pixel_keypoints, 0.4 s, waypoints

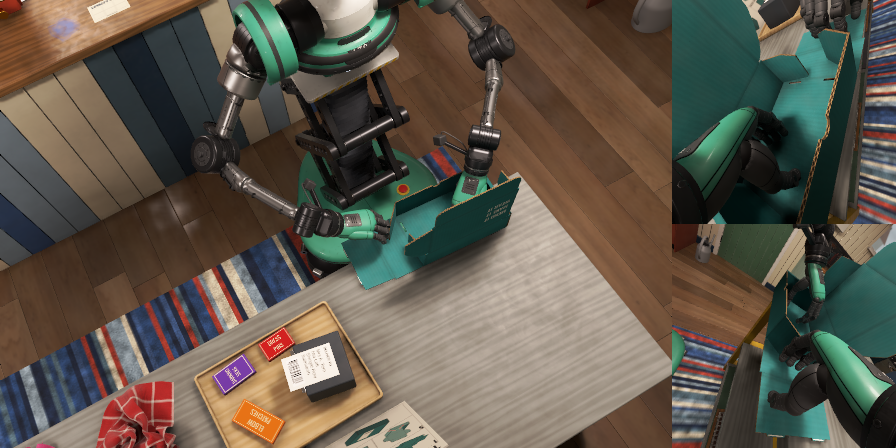R 79 21 1660, 25 39 89, 94 -30 -14, 47, tips 15 16 124, 21 77 125, 5 78 125, -12 78 122, -28 80 109. L 313 -29 1683, 9 45 89, 34 -85 40, 53, tips 15 -13 123, 21 -81 125, 4 -81 125, -12 -81 122, -28 -83 109. Base. Camera 2395, -9 -44 -89

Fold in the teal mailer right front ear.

R541490492534526492562511495t500500500i499499500m499500500r500500500l500499500 L625449507624468506618500508t500498501i501500500m500499500r500499500l500500500 B500500500
